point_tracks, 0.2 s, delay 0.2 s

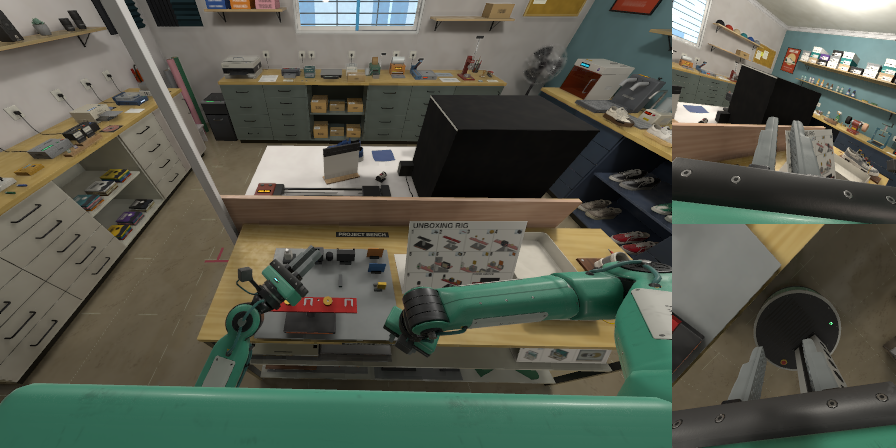R 172 312 587, 0 69 72, 82 42 -40, 40. L -57 74 563, 67 -65 34, 69 39 -61, 14. Base. Head 1 47. Camera 849, 0 -68 -73
0: (412.0, 325.9, 0.500)
1: (390.1, 335.1, 0.599)
2: (411.4, 349.5, 0.575)
10: (275.8, 288.3, 0.522)
11: (316.6, 255.5, 0.553)
12: (308.1, 249.2, 0.574)
base: (0.000, 0.000, 0.000)
head: (0.018, 0.822)

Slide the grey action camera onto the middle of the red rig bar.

0: (411.9, 325.9, 0.500)
1: (390.0, 335.1, 0.599)
2: (411.4, 349.5, 0.575)
10: (290.6, 263.1, 0.545)
11: (326.5, 228.6, 0.558)
12: (318.9, 224.3, 0.583)
head: (0.018, 0.820)
